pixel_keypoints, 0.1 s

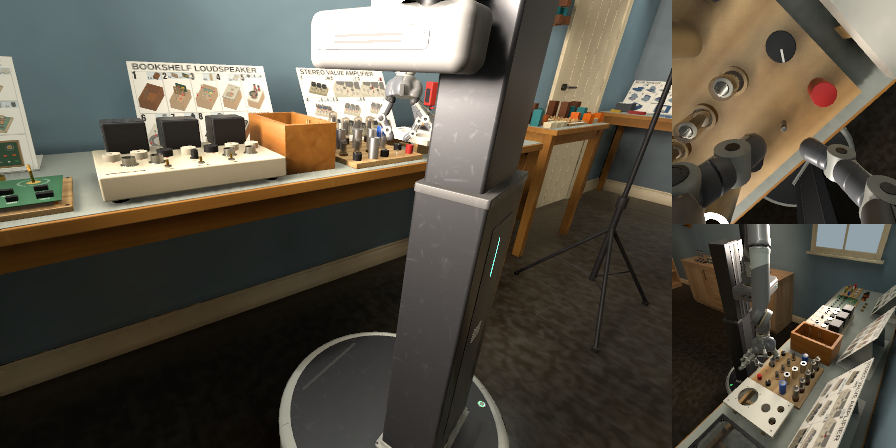R 202 -287 1119, -4 91 40, 96 14 -23, 27, tips 0 -27 176, 30 124 157, 0 24 177, -30 122 160. Base. Camera 1086, 4 -91 -41

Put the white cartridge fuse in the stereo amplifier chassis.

R565319509555376508567378510t500504500i500501499m500497501r500503497 B500500500
